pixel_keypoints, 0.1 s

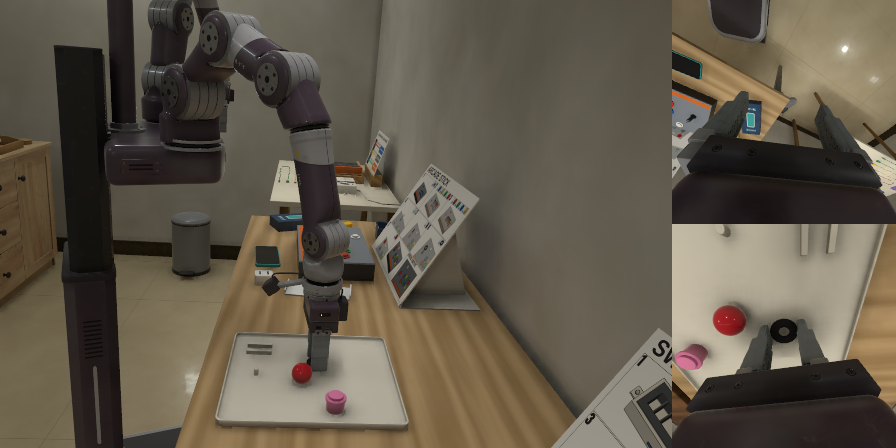R -34 238 965, -7 96 29, -17 -29 94, 37. L -368 -305 1678, -7 96 28, -41 -29 87, 94. Base. Camera 1380, 7 -96 -28

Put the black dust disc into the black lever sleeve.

R485601498481697517479689481 L382294500378349500386357500 B500500500
